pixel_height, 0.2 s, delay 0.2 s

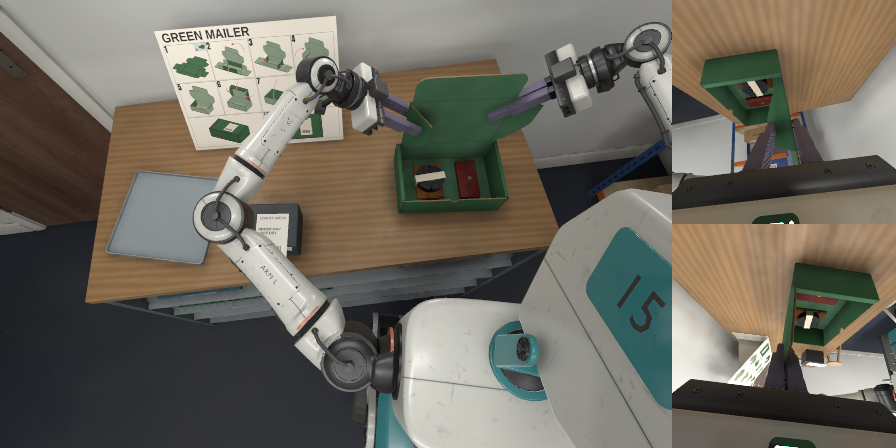R 318 638 505, -77 64 0, 0 0 -100, 3. L 139 638 488, 76 64 8, -7 -5 100, 33. Base. Camera 819, -5 93 36, 100 5 0

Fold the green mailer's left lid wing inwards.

R492112179500501500498 L422117178494508500475 B500500500
